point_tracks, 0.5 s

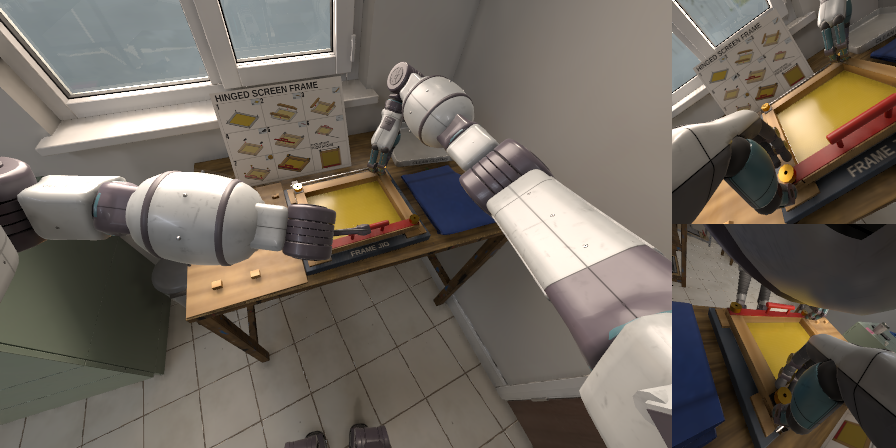R 154 -197 844, -1 59 80, -57 66 -49, 22, tips 21 36 153, 34 79 155, 9 79 155. L -53 52 658, 2 60 80, 29 76 -57, 35, tips 21 -31 153, 34 -85 155, 9 -86 155. Base. Head -8 54. Camera 642, 0 -59 -81
0: (386.7, 133.4, 0.748)
1: (383.6, 161.3, 0.855)
2: (377.5, 168.1, 0.834)
3: (0.021, 0.036, 0.153)
4: (0.034, 0.079, 0.155)
5: (0.009, 0.079, 0.155)
10: (310.6, 214.2, 0.561)
11: (317.7, 251.2, 0.642)
12: (312.5, 234.4, 0.674)
13: (0.021, -0.031, 0.153)
14: (0.034, -0.085, 0.155)
15: (0.009, -0.086, 0.155)
base: (0.000, 0.000, 0.000)
head: (-0.134, 0.935)

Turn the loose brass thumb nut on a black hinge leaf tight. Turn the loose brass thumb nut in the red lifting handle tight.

0: (386.8, 132.8, 0.747)
1: (382.7, 162.3, 0.849)
2: (379.5, 166.4, 0.837)
3: (0.022, 0.045, 0.151)
4: (0.033, 0.073, 0.153)
5: (0.009, 0.075, 0.153)
10: (311.9, 214.3, 0.562)
11: (318.7, 251.3, 0.642)
12: (313.2, 234.6, 0.674)
head: (-0.133, 0.935)
